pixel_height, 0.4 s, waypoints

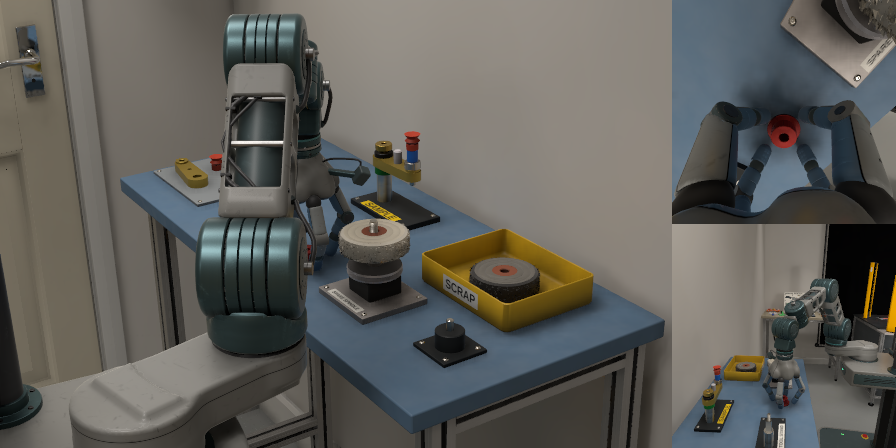R -71 724 1558, 0 100 0, -93 0 -35, 58, tips 0 -37 158, 39 0 158, 0 40 158, -39 0 158. Base. Camera 746, -1 40 92, 100 3 0

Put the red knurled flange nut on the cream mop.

R305248022500500500458t500514500i481500500m500480500r519500500 B500500500
